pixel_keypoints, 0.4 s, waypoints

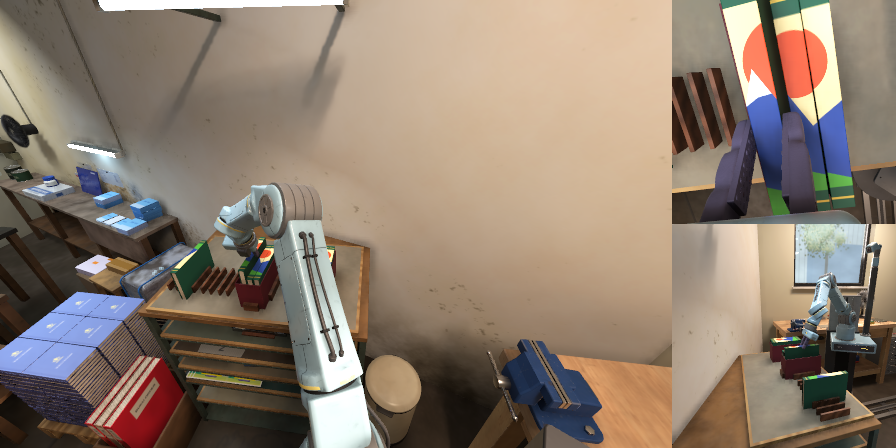R -280 102 893, 5 55 83, 99 7 -11, 19. Camera 735, 0 -85 -52

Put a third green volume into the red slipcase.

R408523509417548507423548510
